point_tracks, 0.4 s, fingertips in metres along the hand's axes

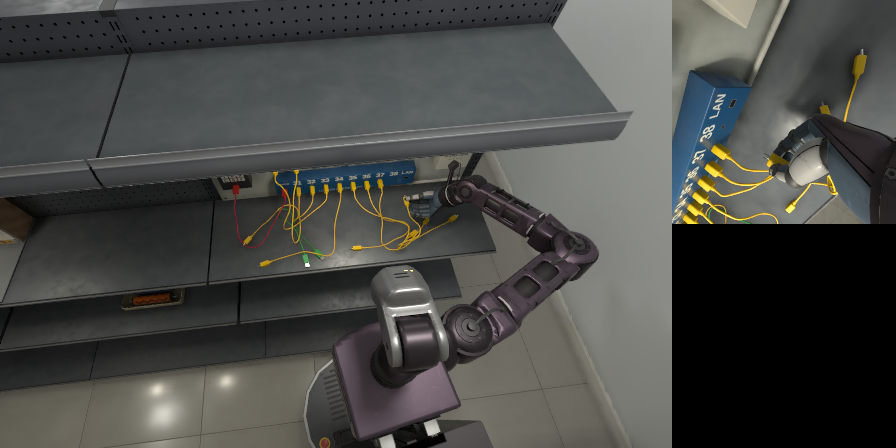R 223 -70 1019, -94 0 35, 32 35 88, 9, tips 13 28 104, 18 49 106, 4 50 105, -10 45 102, -23 45 92. Base. Camera 2001, -1 -50 -87
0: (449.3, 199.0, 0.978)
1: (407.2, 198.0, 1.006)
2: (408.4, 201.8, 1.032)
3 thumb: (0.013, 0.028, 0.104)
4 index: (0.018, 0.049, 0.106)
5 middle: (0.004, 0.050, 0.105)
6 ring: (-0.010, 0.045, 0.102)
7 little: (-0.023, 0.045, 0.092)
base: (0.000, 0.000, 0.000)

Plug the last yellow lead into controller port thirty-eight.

0: (439.2, 197.1, 1.012)
1: (398.9, 195.3, 1.036)
2: (399.4, 198.7, 1.053)
3 thumb: (0.015, 0.049, 0.096)
4 index: (0.017, 0.036, 0.101)
5 middle: (0.004, 0.045, 0.103)
6 ring: (-0.010, 0.042, 0.101)
